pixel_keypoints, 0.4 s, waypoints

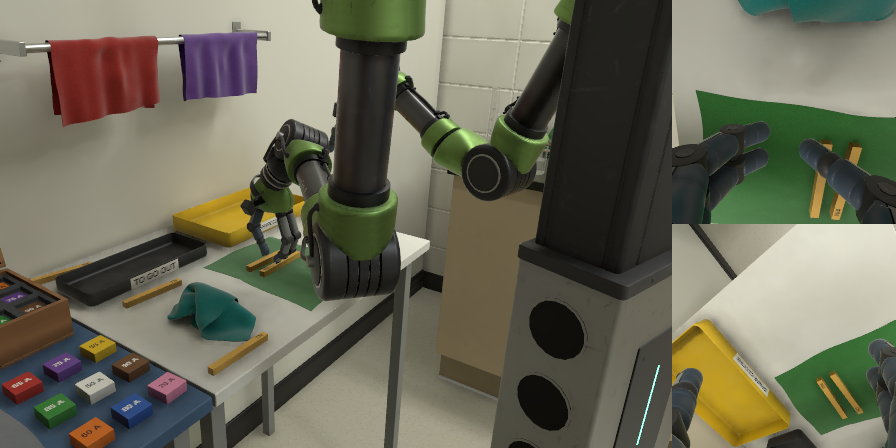R 18 -155 1333, -17 88 45, 42 48 -77, 126, tips 0 -75 146, 12 74 147, -12 74 147. L -124 53 1109, -2 93 37, -82 -23 52, 23, tips 0 21 145, 12 -19 147, -12 -19 147. Base. Camera 549, 2 -93 -37

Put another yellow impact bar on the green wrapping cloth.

R516328500t500500500i500500500m500500500 L414500350406592360427604353t500500500i500500500m500499500
